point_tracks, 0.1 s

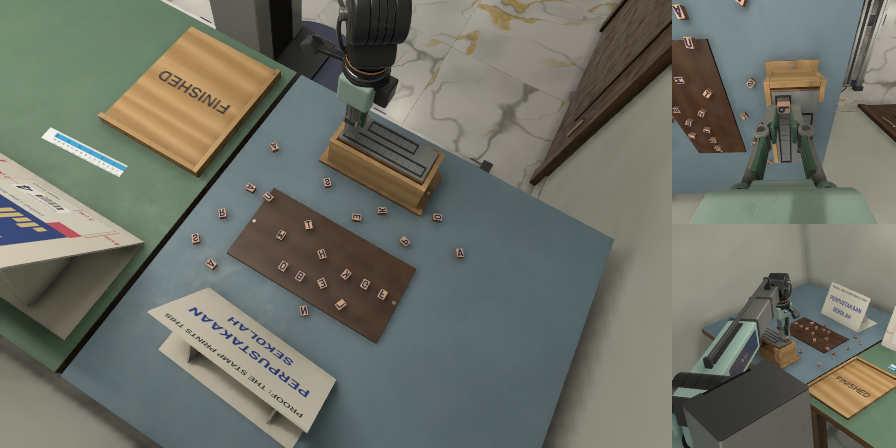R 33 -170 741, -7 37 93, 51 -79 36, 15. Camera 743, 7 -37 -92
0: (364.2, 73.7, 0.630)
1: (349.4, 129.7, 0.735)
2: (359.5, 115.2, 0.748)

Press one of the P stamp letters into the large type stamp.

0: (363.4, 79.0, 0.639)
1: (351.1, 130.4, 0.747)
2: (356.9, 122.2, 0.754)
